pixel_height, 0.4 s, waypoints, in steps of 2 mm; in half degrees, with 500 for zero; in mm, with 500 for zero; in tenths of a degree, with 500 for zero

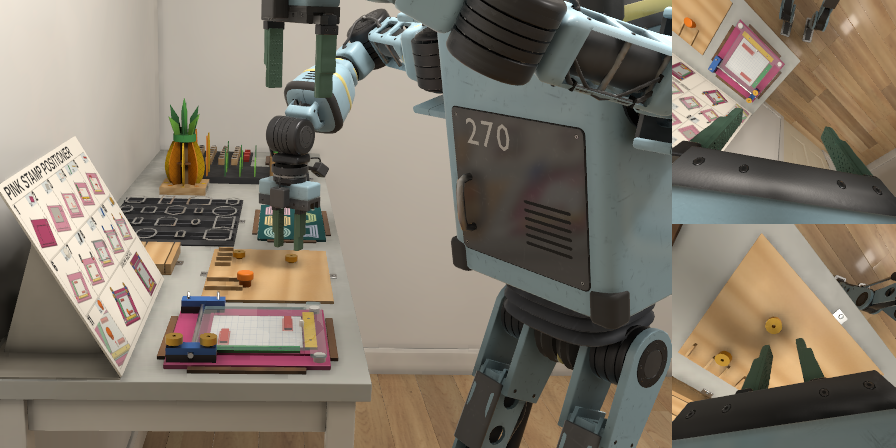R -75 450 1593, 0 100 0, 87 0 -49, 34. L -44 97 1072, 0 100 0, 55 0 -84, 110. Base. Camera 1325, 1 25 97, 100 -4 0

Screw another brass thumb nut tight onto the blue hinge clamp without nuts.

R291242432500495500500 L296082614 B500500500
